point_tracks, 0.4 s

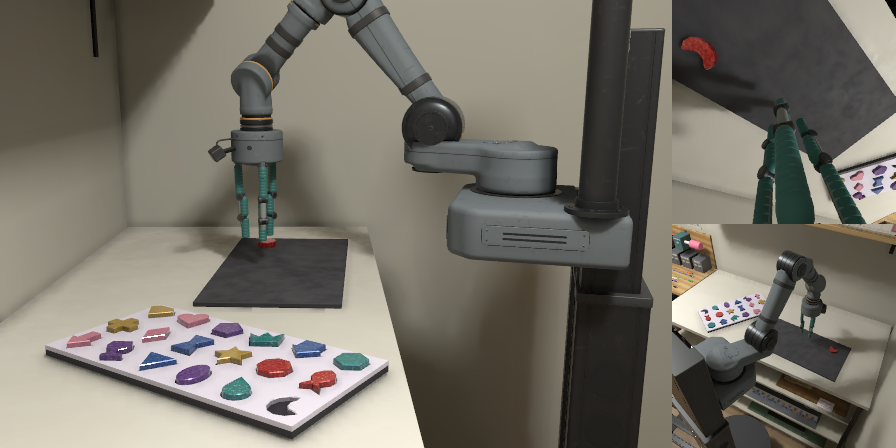R -152 13 1398, 0 98 19, 98 3 -18, 41. Base. Camera 1197, 0 -98 -20
0: (256.8, 169.5, 1.374)
1: (243.6, 229.3, 1.403)
2: (273.1, 230.3, 1.392)
base: (0.000, 0.000, 0.000)

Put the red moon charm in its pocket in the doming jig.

0: (265.3, 165.4, 1.472)
1: (252.9, 221.2, 1.502)
2: (280.3, 222.3, 1.489)
